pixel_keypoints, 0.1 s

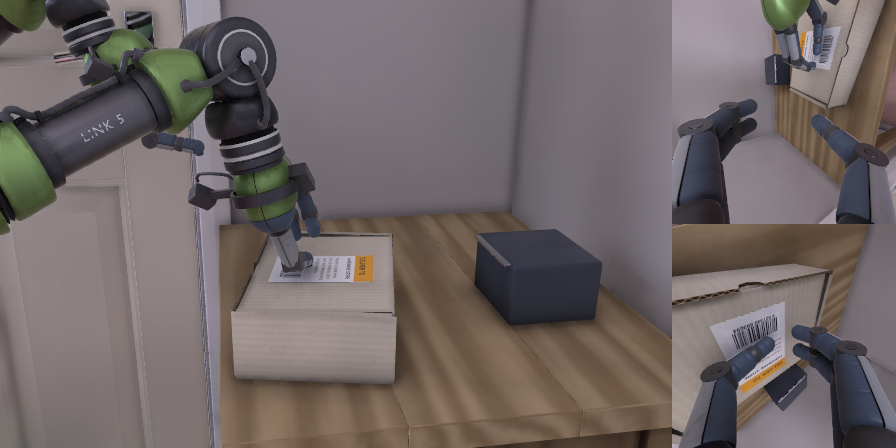R -38 21 787, 27 50 82, -6 -84 54, 19, tips 0 -19 146, 12 17 146, -12 17 147. L -153 -126 816, 86 49 11, -50 81 31, 59, tips 0 39 145, 12 -37 147, -12 -38 147. Base. Camera 377, 0 -95 -33

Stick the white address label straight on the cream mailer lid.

R424451464464564467463513471t500495501i500500500m500500500 L279261499355383500386293498t500500501i500500500m500500500 B500500500
